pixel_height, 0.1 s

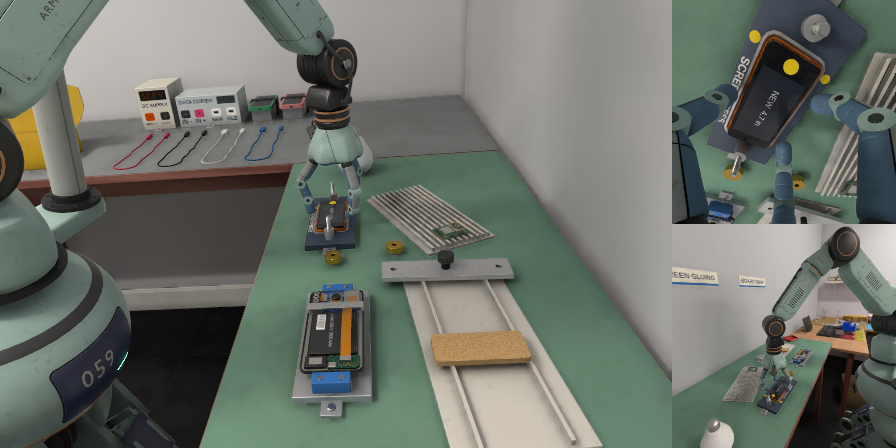R -23 390 849, 1 100 0, 100 -1 -5, 69, tips 0 -55 147, 32 18 146, -32 18 146. Base. Camera 430, -4 45 89, 100 8 0

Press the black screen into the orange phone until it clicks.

R331202043501500501501t500500500i501501500m499500500 B500500500
